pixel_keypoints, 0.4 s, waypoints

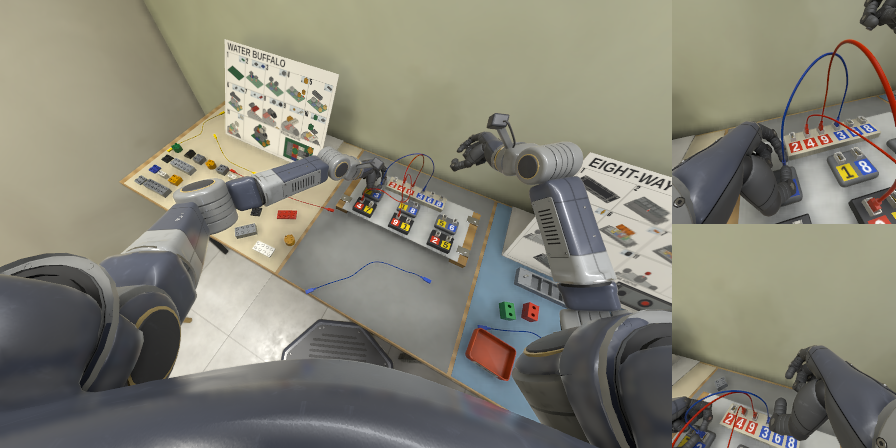R 316 -178 627, -47 12 87, 51 -77 38, 18, tips 17 24 106, 17 70 107, 6 44 74, -10 40 67, -21 39 59. L 148 -123 765, 47 58 66, -41 81 -42, 0, tips 19 -35 106, 21 -55 108, 7 -45 63, -10 -43 56, -22 -42 51. Base. Camera 665, 0 -49 -87

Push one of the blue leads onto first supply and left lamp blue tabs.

R665371500614409498618392502t500500500i500500500m500501500r500500500l500500500 L530403507542449503545439508t501492496i500508495m500501500r500500500l500500500
